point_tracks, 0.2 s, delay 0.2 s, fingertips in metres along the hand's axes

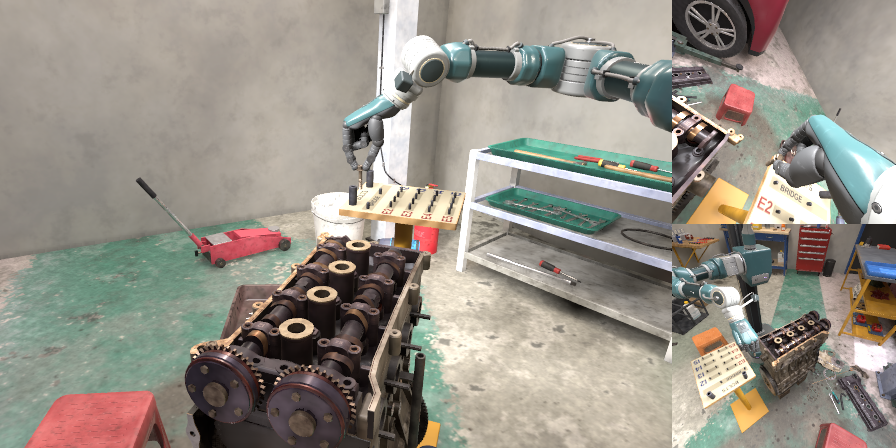R 50 -118 925, -2 92 39, -95 -14 27, 0, tips 16 37 124, 16 58 125, 6 45 62, -10 43 56, -22 42 51. Base. Camera 1102, 1 -93 -37
0: (363.0, 100.8, 0.879)
1: (365.2, 163.6, 0.922)
2: (355.2, 162.5, 0.928)
3 thumb: (0.016, 0.037, 0.124)
4 index: (0.016, 0.058, 0.125)
5 middle: (0.006, 0.045, 0.062)
6 ring: (-0.010, 0.043, 0.056)
7 little: (-0.022, 0.042, 0.051)
base: (0.000, 0.000, 0.000)

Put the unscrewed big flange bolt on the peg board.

0: (368.7, 99.9, 0.946)
1: (370.3, 158.3, 0.990)
2: (361.1, 157.4, 0.996)
3 thumb: (0.017, 0.050, 0.119)
4 index: (0.018, 0.043, 0.119)
5 middle: (0.006, 0.045, 0.063)
7 little: (-0.022, 0.042, 0.050)
